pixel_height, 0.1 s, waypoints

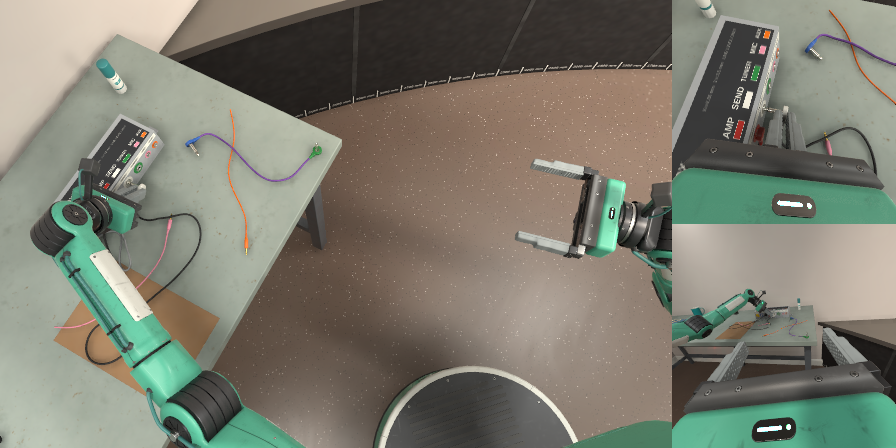R 290 713 266, -95 7 30, 29 -5 95, 110. L -415 918 364, 20 77 60, 91 9 -41, 7. Camera 959, -1 95 31, 100 1 0

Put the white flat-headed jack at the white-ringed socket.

R531200246500500500500 L131190041501499501501
